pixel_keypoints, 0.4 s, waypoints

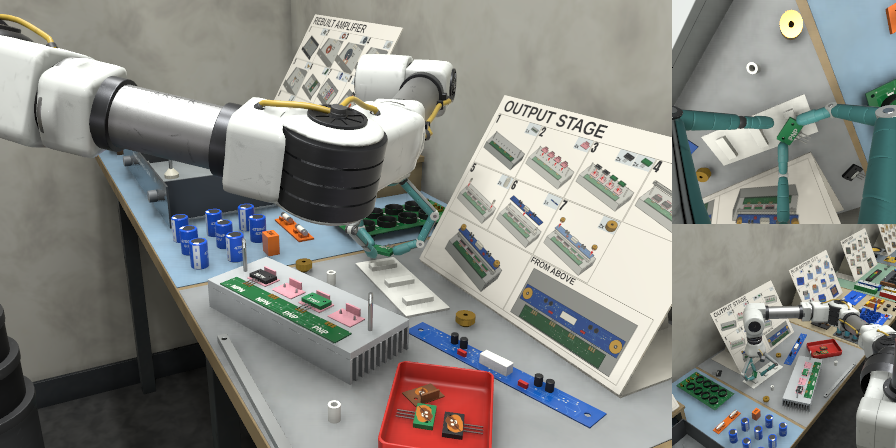R 70 66 1068, 1 93 36, 54 -31 78, 36, tips 0 -21 166, 23 12 167, -23 12 167. Base. Camera 1246, 0 -93 -36

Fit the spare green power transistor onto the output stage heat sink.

R544389468532506481553497460t500500500i495499498m505499498 B500500500
